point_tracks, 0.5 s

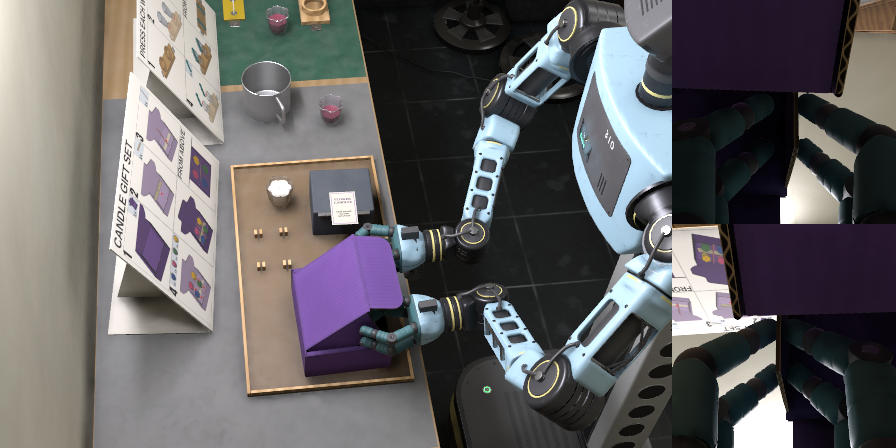R 28 55 1918, -99 10 -4, 10 76 -64, 0, tips 18 -10 130, 19 6 129, -19 8 130, -19 -7 129. L 52 180 1821, -98 15 -8, 17 80 -58, 14, tips 19 15 131, 19 -15 131, -19 -15 131, -19 15 131. Base. Camera 1663, 2 -62 -79
0: (415.5, 246.3, 1.923)
1: (349.7, 248.7, 1.925)
2: (350.9, 257.3, 1.912)
3: (0.018, -0.010, 0.130)
4: (0.019, 0.006, 0.129)
5: (-0.019, 0.008, 0.130)
6: (-0.019, -0.007, 0.129)
10: (433.0, 315.7, 1.831)
11: (367.1, 335.2, 1.811)
12: (363.4, 318.4, 1.831)
13: (0.019, 0.015, 0.131)
14: (0.019, -0.015, 0.131)
15: (-0.019, -0.015, 0.131)
16: (-0.019, 0.015, 0.131)
base: (0.000, 0.000, 0.000)

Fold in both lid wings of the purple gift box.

0: (415.5, 246.4, 1.923)
1: (349.7, 248.8, 1.925)
2: (350.9, 257.4, 1.912)
3: (0.018, -0.009, 0.129)
4: (0.019, 0.006, 0.128)
5: (-0.019, 0.007, 0.129)
6: (-0.019, -0.005, 0.127)
10: (462.0, 317.5, 1.823)
11: (396.3, 337.7, 1.803)
12: (392.0, 319.8, 1.824)
13: (0.019, 0.016, 0.131)
14: (0.019, -0.016, 0.131)
15: (-0.019, -0.016, 0.131)
16: (-0.019, 0.016, 0.131)
